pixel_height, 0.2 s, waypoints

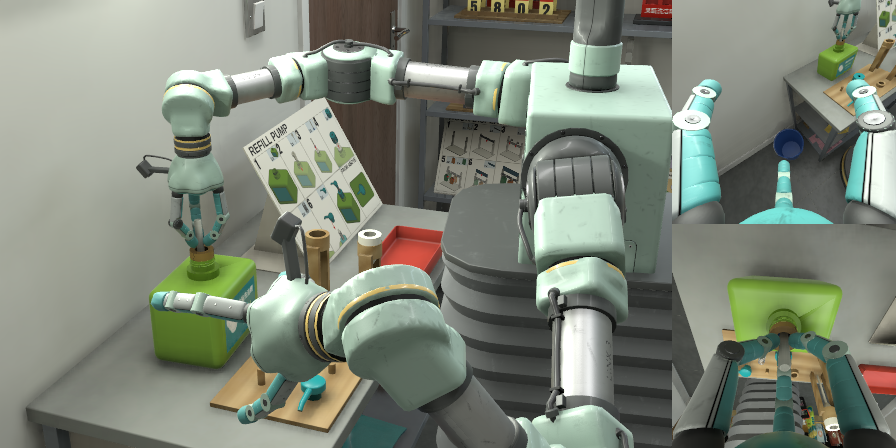R -238 608 1367, 0 100 0, 69 0 72, 12, tips 0 -14 147, 13 7 147, -11 6 147. L -105 441 761, -60 42 68, 61 -31 73, 142, tips 0 82 147, 71 -41 147, -71 -41 147. Base. Camera 813, -1 40 92, 100 1 0

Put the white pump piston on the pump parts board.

R199235206500500500488t500504500i496498500m503498500 L235330372500500500500
